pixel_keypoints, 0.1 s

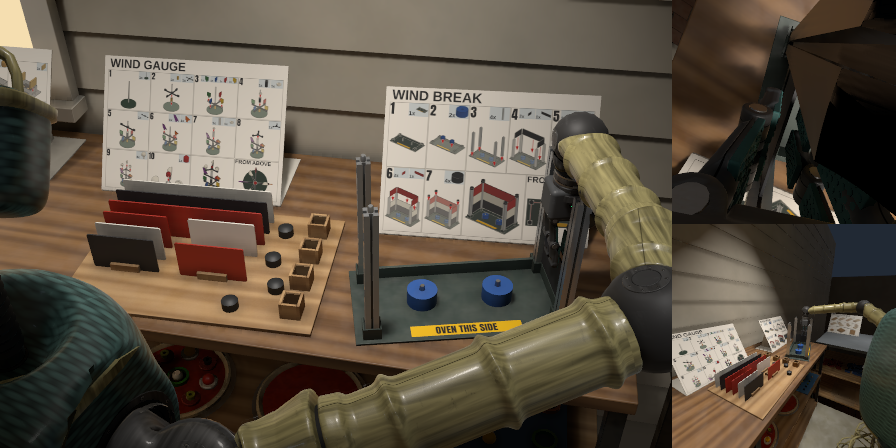R 396 47 1431, 3 79 61, -100 6 -3, 16. Base. Camera 1040, -3 -79 -61

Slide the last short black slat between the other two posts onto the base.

R735421479735505480714508480 B500500500
